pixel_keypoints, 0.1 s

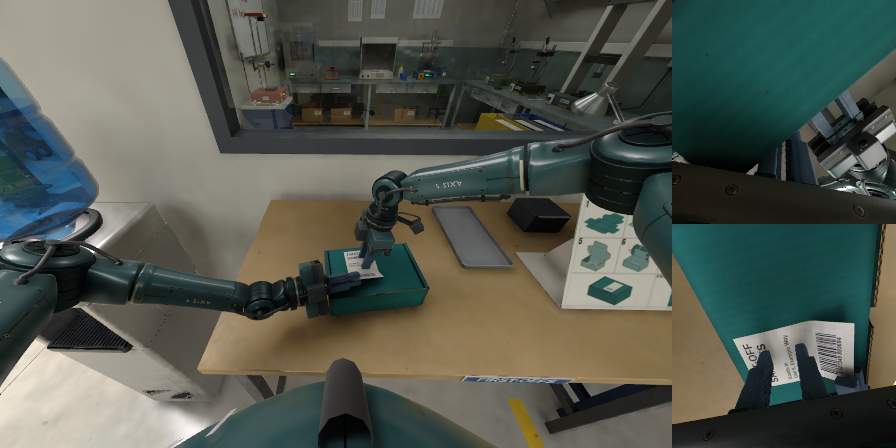R 73 90 571, -18 77 62, 13 64 -76, 26. L 43 126 516, 95 -15 26, -14 -99 -6, 6. Base. Head 2 40. Camera 527, 0 -77 -64

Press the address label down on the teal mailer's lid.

R541500509526542512530565502 L466598495517569494518590495 E500500
